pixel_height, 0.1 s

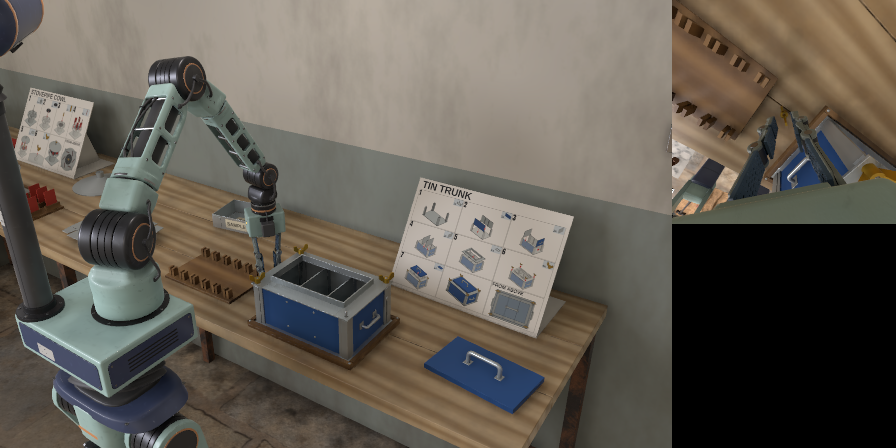R -201 909 1520, 1 100 0, 96 -1 29, 26. Base. Camera 972, -1 45 89, 100 3 0

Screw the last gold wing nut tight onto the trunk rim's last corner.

R269276044 B500500500
